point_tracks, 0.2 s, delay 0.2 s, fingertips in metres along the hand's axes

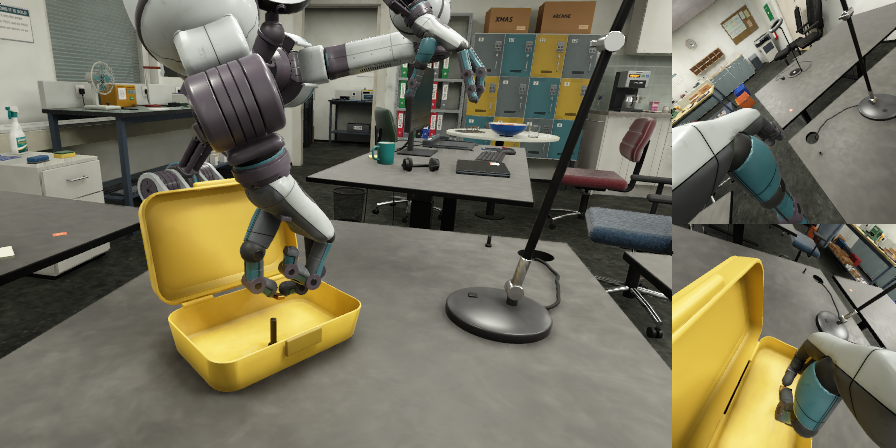R -76 96 572, -25 96 15, 81 12 58, 0, tips 24 44 133, 27 70 135, 9 55 81. L 236 -294 984, -3 96 29, -91 -15 39, 119, tips 22 14 152, 30 -130 154, 6 -130 154. Camera 321, 3 -96 -29
0: (298.6, 208.0, 0.554)
1: (269.9, 296.5, 0.566)
2: (283.5, 296.8, 0.578)
3 thumb: (0.024, 0.044, 0.133)
4 index: (0.027, 0.070, 0.135)
5 middle: (0.009, 0.055, 0.081)
10: (446.1, 34.2, 0.949)
11: (410.1, 91.0, 1.012)
12: (472.2, 93.2, 0.957)
13 thumb: (0.022, 0.014, 0.152)
14 index: (0.030, -0.130, 0.154)
15 middle: (0.006, -0.130, 0.154)

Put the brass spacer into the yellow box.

0: (298.9, 228.5, 0.563)
1: (270.4, 315.1, 0.575)
2: (283.9, 315.2, 0.586)
3 thumb: (0.024, 0.047, 0.132)
4 index: (0.028, 0.068, 0.133)
10: (446.1, 34.2, 0.949)
11: (410.1, 91.0, 1.012)
12: (472.3, 93.3, 0.957)
